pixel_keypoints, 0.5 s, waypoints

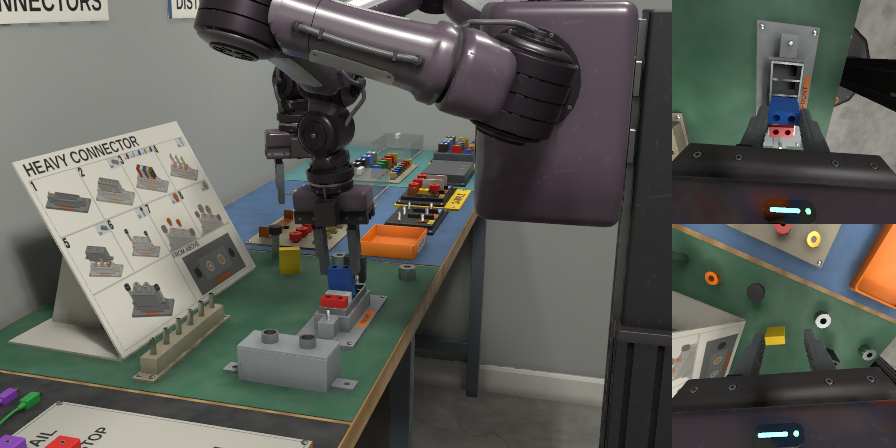R -70 -51 1461, 0 97 26, 99 -4 16, 47. L 6 63 1207, 10 95 31, 95 0 -30, 36. Base. Camera 464, 0 -97 -26

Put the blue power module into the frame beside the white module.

R460358499 L502451506511566507498565498 B500500500
